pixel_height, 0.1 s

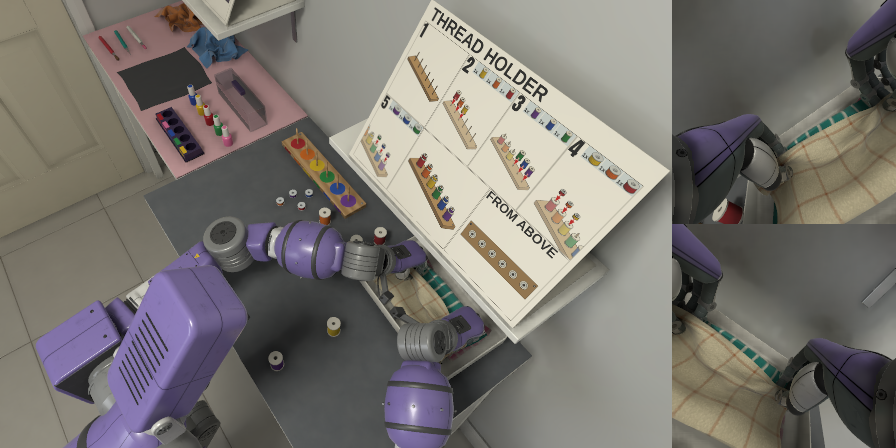R 265 1032 417, 16 98 10, 83 -19 52, 0, tips 16 42 122, 21 56 124, 4 58 125, -12 54 122. L 176 1031 559, 16 98 10, -83 19 -52, 0, tips 16 -42 122, 21 -56 125, 4 -56 124, -12 -52 122. Base. Camera 1081, 0 83 56, 100 0 0

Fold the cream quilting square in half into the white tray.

R460330043500500500499t500504499i500497499m500499500r500501500 L414273043499500501501t500495498i500505498m500501500r500499500 B500500500
